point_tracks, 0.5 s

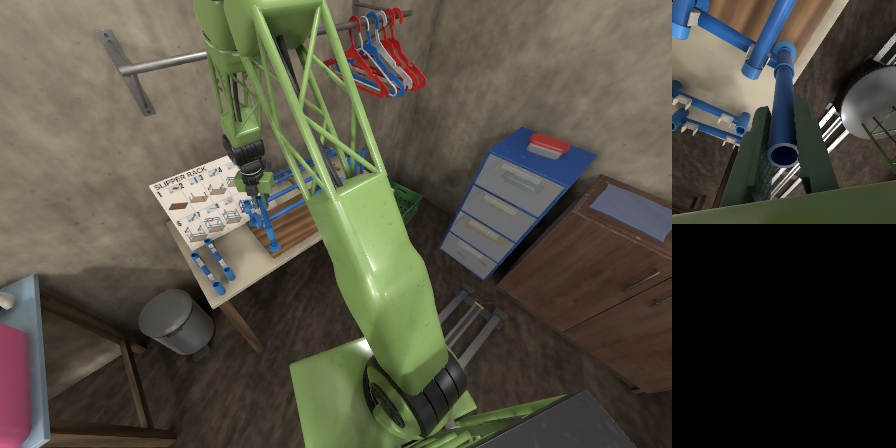R -255 -57 885, 0 66 75, 100 6 -6, 18. Base. Camera 890, 0 -66 -75
0: (253.4, 179.4, 0.795)
1: (256.4, 206.3, 0.886)
2: (267.2, 206.9, 0.884)
base: (0.000, 0.000, 0.000)

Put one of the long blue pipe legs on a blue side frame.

0: (254.0, 181.1, 0.800)
1: (259.5, 207.8, 0.890)
2: (265.1, 208.2, 0.889)
